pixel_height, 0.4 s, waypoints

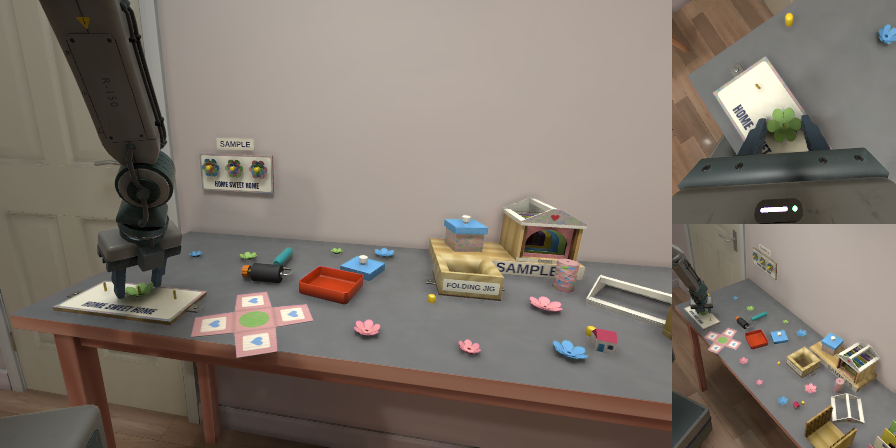R -347 266 540, -34 90 28, 64 0 77, 50. Base. Camera 294, 1 26 96, 100 -2 0

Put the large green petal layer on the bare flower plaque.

R138283029501500500513
